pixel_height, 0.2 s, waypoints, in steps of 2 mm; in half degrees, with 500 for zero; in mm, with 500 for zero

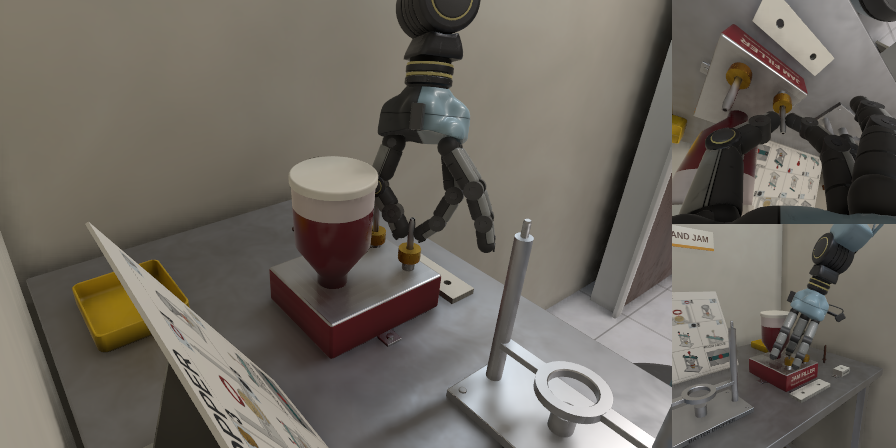R 106 345 604, -7 93 -35, 95 -5 -31, 5, tips 0 -17 175, 30 94 176, 0 11 178, -30 95 176. Camera 1268, 1 50 87, 100 -1 0

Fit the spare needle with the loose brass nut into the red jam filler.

R413224461500500500501t500500500i500500500m500501500r500500500
